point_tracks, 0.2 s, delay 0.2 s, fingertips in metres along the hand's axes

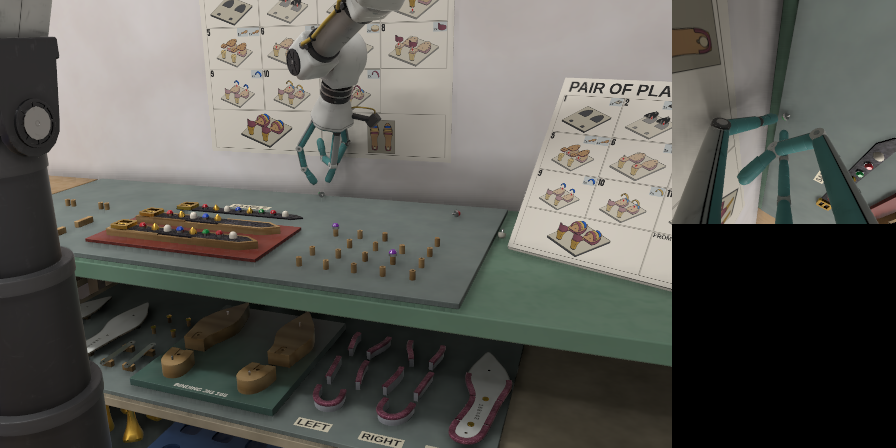R -28 -91 1339, -13 75 65, -64 44 -63, 39, tips 0 -17 200, -38 -22 123, -15 8 200. Base. Camera 361, -3 -95 -30
0: (328.9, 132.3, 1.261)
1: (330.9, 174.7, 1.358)
2: (312.6, 185.7, 1.320)
3 thumb: (0.000, -0.017, 0.200)
4 index: (-0.038, -0.022, 0.123)
5 middle: (-0.015, 0.008, 0.200)
base: (0.000, 0.000, 0.000)

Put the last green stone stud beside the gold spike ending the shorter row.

0: (330.5, 139.8, 1.255)
1: (331.4, 178.4, 1.357)
2: (313.2, 190.6, 1.322)
5 middle: (-0.015, 0.009, 0.200)
